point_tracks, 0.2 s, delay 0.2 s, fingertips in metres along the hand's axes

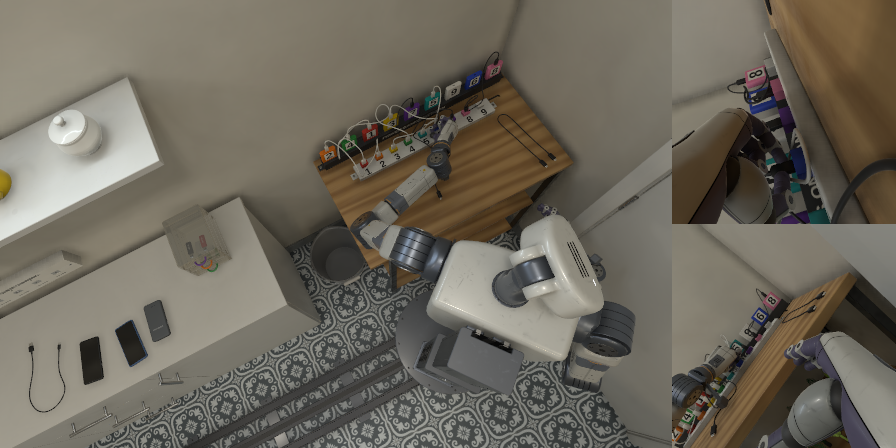R 668 -5 1412, -91 -34 22, 39 -89 23, 96, tips 15 -12 123, 21 106 124, 4 106 125, -13 107 122, -28 104 102. L 364 -368 1548, -37 -65 66, -85 52 3, 1, tips 14 -36 105, 18 -57 109, 7 -45 63, -11 -43 56, -22 -42 51. Base. Camera 2256, -13 -31 -94
0: (574.4, 234.1, 1.385)
1: (531.8, 237.2, 1.399)
2: (541.8, 205.9, 1.425)
3 thumb: (0.015, -0.012, 0.123)
4 index: (0.021, 0.106, 0.124)
5 middle: (0.004, 0.106, 0.125)
6 ring: (-0.013, 0.107, 0.122)
7 little: (-0.028, 0.104, 0.102)
10: (453.6, 138.7, 1.469)
11: (432.7, 123.1, 1.549)
12: (437.6, 120.1, 1.548)
13 thumb: (0.014, -0.036, 0.105)
14 index: (0.018, -0.057, 0.109)
15 middle: (0.007, -0.045, 0.063)
16 ring: (-0.011, -0.043, 0.056)
17 little: (-0.022, -0.042, 0.051)
base: (0.000, 0.000, 0.000)

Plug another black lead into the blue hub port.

0: (574.1, 233.6, 1.386)
1: (531.5, 236.7, 1.400)
2: (541.4, 205.5, 1.426)
10: (453.2, 139.6, 1.475)
11: (432.2, 124.3, 1.555)
12: (436.9, 121.3, 1.555)
13 thumb: (0.020, -0.051, 0.097)
14 index: (0.022, -0.040, 0.098)
17 little: (-0.021, -0.042, 0.051)
